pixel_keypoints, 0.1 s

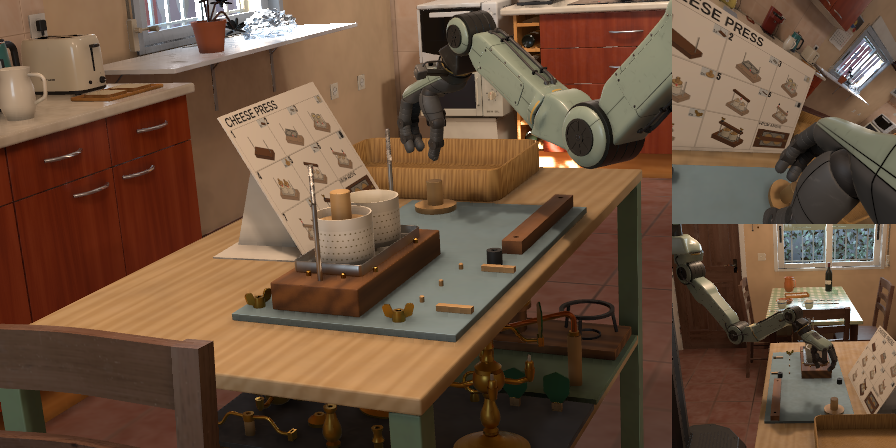R 165 -145 2098, 3 94 34, -47 -29 83, 45, tips 19 24 148, 30 88 150, 8 88 149, -13 48 80. Base. Camera 574, -8 -96 -25

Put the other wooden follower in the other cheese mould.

R589298523598396523581381525t500499500i500500500r500500500 B500500500
